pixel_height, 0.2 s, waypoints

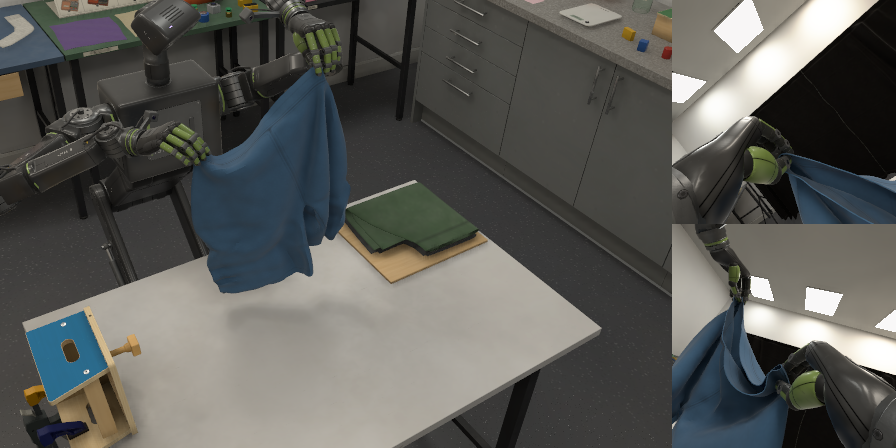R -247 865 1323, 86 41 -32, 33 -90 -28, 0, tips 17 45 122, 21 60 126, 4 58 125, -12 54 122, -28 56 109. L -3 690 1398, 33 73 -59, -34 68 65, 0, tips 16 -48 121, 23 -59 126, 4 -54 124, -12 -51 122, -27 -53 109. Base. Camera 1315, 3 62 79, 100 -5 0

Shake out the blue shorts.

R194150472502494508500t501521489i499481493m500492497r500500500l501499500 L318069624500506500500t502480489i497519492m500504497r500500500l500500500 B500500500
